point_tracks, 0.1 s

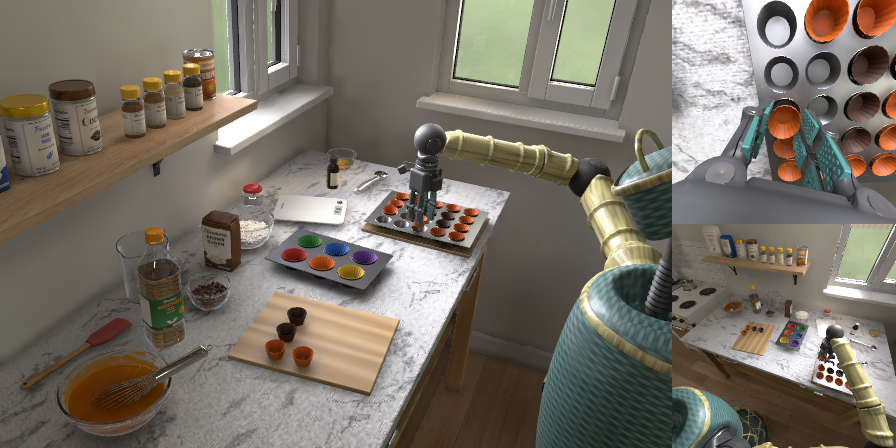R 245 -27 1807, -4 88 48, 73 -30 62, 38. Base. Camera 913, 4 -88 -48
0: (424.6, 175.8, 1.749)
1: (413.4, 216.6, 1.789)
2: (426.3, 210.8, 1.824)
base: (0.000, 0.000, 0.000)

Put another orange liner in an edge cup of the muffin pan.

0: (424.2, 178.6, 1.753)
1: (413.1, 219.2, 1.793)
2: (425.8, 213.4, 1.828)
